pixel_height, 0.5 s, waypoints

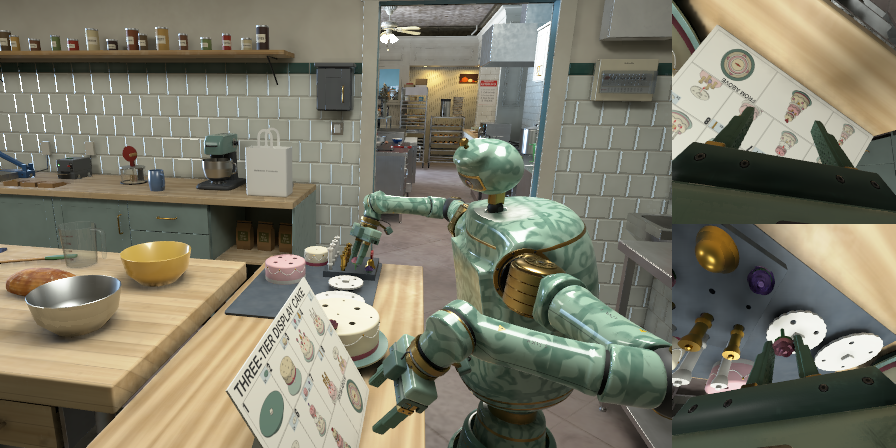R 79 542 1565, -32 92 -21, 57 1 -82, 27. L 80 503 703, -51 81 29, 2 34 -94, 80. Base. Camera 637, 0 26 97, 100 -1 0

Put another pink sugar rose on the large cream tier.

R351268128498500500474 L378402134 B500500500
